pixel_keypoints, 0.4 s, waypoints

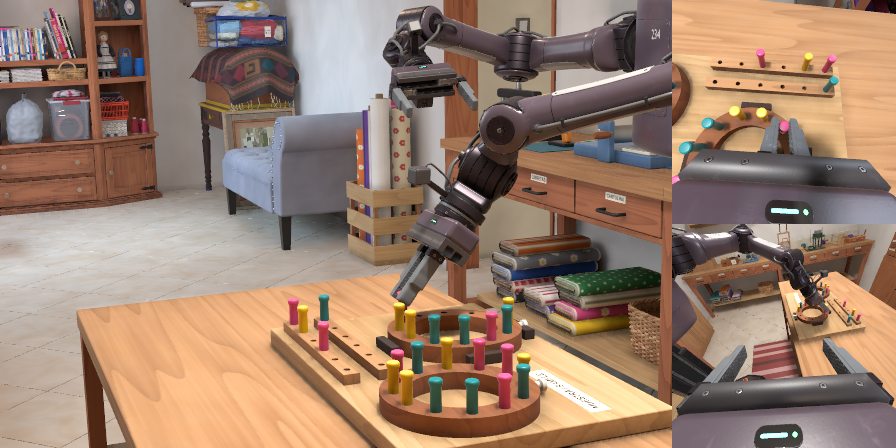R 184 -208 1871, 25 56 -79, -97 13 -22, 110. L 94 97 1474, -57 82 -4, -31 -17 93, 13. Camera 1303, -3 -98 -19

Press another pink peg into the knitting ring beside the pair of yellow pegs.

R582278500637318500568329500 L616519501566621497572627506
